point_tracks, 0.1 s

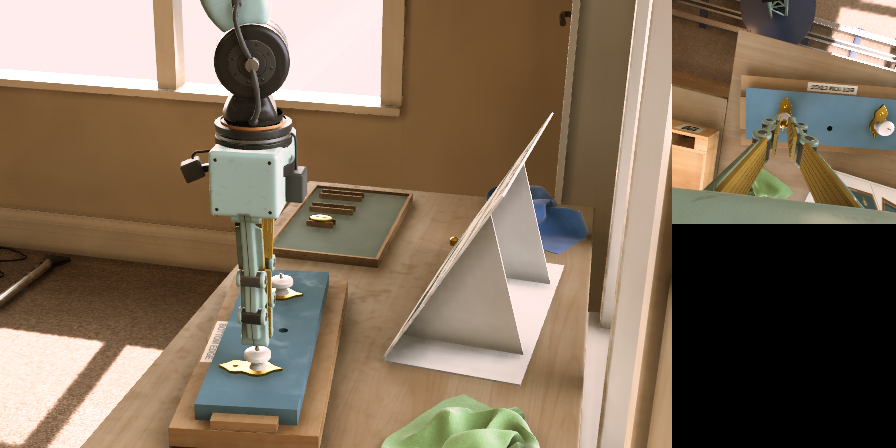R -98 124 1290, -1 93 36, 15 -36 92, 13. Base. Camera 705, 1 -93 -37
0: (254.3, 233.2, 1.246)
1: (253.2, 328.5, 1.275)
2: (259.0, 316.5, 1.305)
base: (0.000, 0.000, 0.000)

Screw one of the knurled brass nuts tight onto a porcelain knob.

0: (254.4, 236.3, 1.248)
1: (254.4, 329.0, 1.282)
2: (257.9, 321.7, 1.301)
